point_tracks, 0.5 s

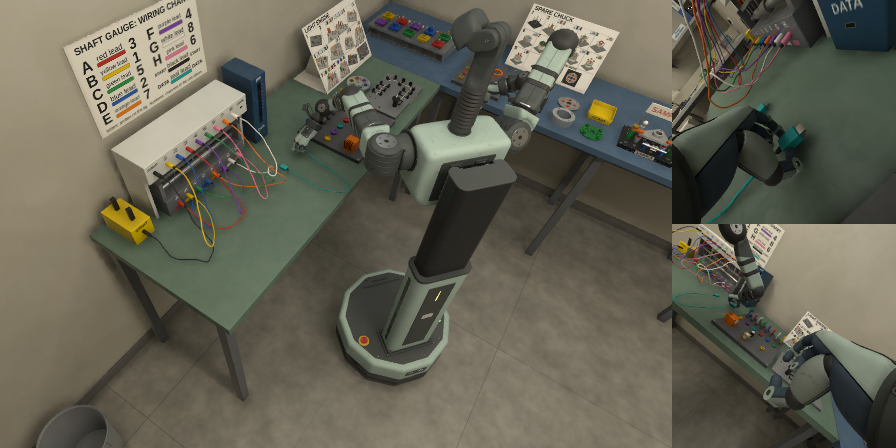R 511 -459 1691, -49 60 63, -80 -60 -5, 14, tips 14 21 90, 14 58 91, 6 37 62, -8 34 55. L -149 -299 1795, -19 55 81, 61 -58 54, 7, tips 15 -25 90, 16 -50 92, 6 -38 53, -8 -36 47. Base. Camera 2106, 8 -61 -79
0: (491.3, 77.2, 1.616)
1: (472.5, 105.4, 1.692)
2: (465.5, 100.0, 1.691)
3: (0.014, 0.021, 0.090)
4: (0.014, 0.058, 0.091)
5: (0.006, 0.037, 0.062)
6: (-0.008, 0.034, 0.055)
10: (302.1, 127.6, 1.697)
11: (300.4, 147.5, 1.802)
12: (296.1, 150.8, 1.787)
13: (0.015, -0.025, 0.090)
14: (0.016, -0.050, 0.092)
15: (0.006, -0.038, 0.053)
16: (-0.008, -0.036, 0.047)
base: (0.000, 0.000, 0.000)

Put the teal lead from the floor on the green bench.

0: (491.3, 77.2, 1.615)
1: (472.5, 105.4, 1.692)
2: (465.5, 100.0, 1.691)
3: (0.014, 0.021, 0.091)
4: (0.015, 0.058, 0.092)
10: (299.6, 127.5, 1.704)
11: (297.5, 147.8, 1.807)
12: (294.3, 150.2, 1.796)
13: (0.016, -0.031, 0.087)
14: (0.017, -0.043, 0.089)
15: (0.006, -0.038, 0.052)
